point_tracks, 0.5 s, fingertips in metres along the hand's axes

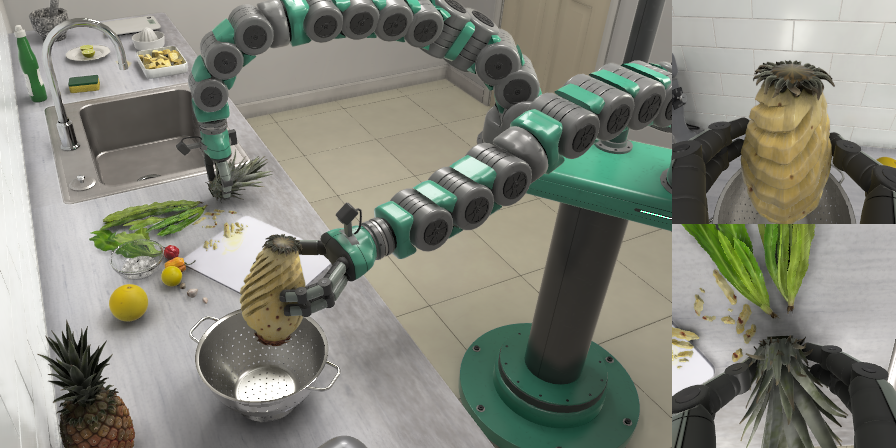R -257 -83 1478, 2 81 59, -43 -53 74, 41, tips 0 -29 144, 12 24 146, -12 33 145. L -80 82 916, -86 37 -35, -50 -50 71, 73, tips 0 48 145, 12 -40 147, -12 -44 147. Camera 1645, -1 -81 -58
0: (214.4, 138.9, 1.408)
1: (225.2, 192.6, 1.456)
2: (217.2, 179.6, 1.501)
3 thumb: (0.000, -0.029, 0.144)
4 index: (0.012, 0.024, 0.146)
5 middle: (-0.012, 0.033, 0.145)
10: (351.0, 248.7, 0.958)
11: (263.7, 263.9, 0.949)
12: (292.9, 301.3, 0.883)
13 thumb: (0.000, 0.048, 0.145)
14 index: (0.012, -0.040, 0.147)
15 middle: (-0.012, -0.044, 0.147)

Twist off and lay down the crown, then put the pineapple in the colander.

0: (214.4, 139.5, 1.408)
1: (224.2, 191.6, 1.462)
2: (218.1, 181.7, 1.495)
3 thumb: (0.000, -0.011, 0.139)
4 index: (0.012, 0.006, 0.140)
5 middle: (-0.012, 0.019, 0.142)
10: (350.7, 246.4, 0.955)
11: (265.4, 264.5, 0.941)
12: (290.2, 295.9, 0.886)
13 thumb: (0.000, 0.013, 0.139)
14 index: (0.012, -0.014, 0.141)
15 middle: (-0.012, -0.019, 0.143)
